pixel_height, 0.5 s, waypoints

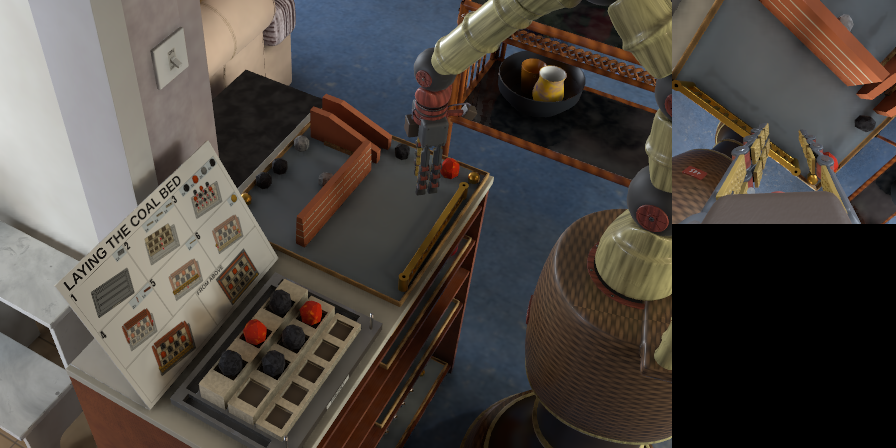R 197 1260 1304, 0 100 -1, -20 1 98, 47. Base. Camera 1369, 1 73 68, 100 -1 0

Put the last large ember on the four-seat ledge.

R452146089501484500500 B500500500
